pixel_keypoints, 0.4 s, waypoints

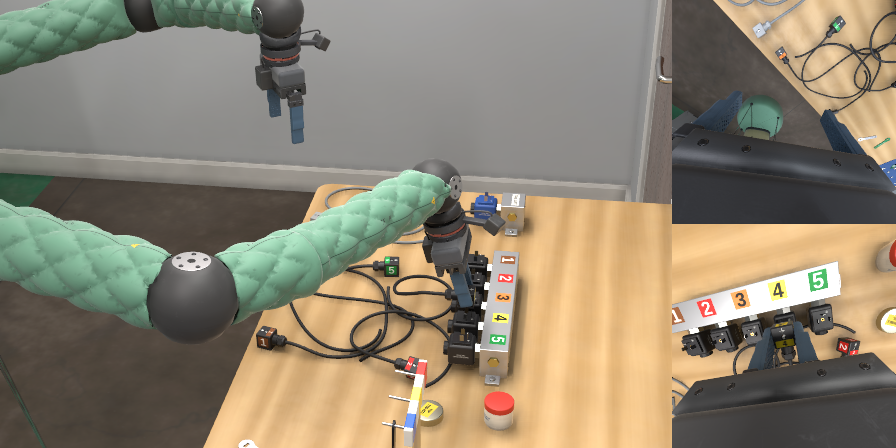R 217 115 1822, 30 84 45, -20 51 -83, 27. L -90 -182 1963, 4 85 52, 37 47 -80, 110. Camera 1148, -4 -86 -52

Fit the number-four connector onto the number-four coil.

R610518502629603496628613508 L445255500
